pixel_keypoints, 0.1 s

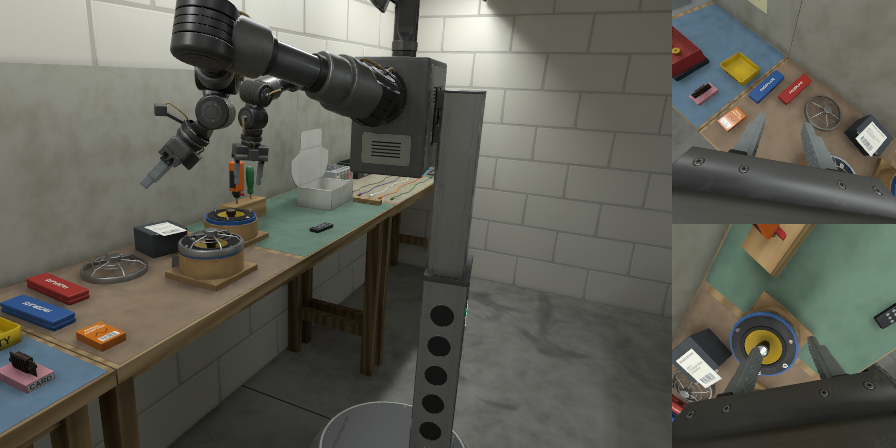R -294 -143 1629, -14 95 29, 89 -1 46, 64. L -405 -99 1073, -73 67 17, -4 -29 96, 50. Base. Camera 531, 3 -96 -29

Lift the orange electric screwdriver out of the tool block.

R414370505396421509420425503 L352375500 B500500500
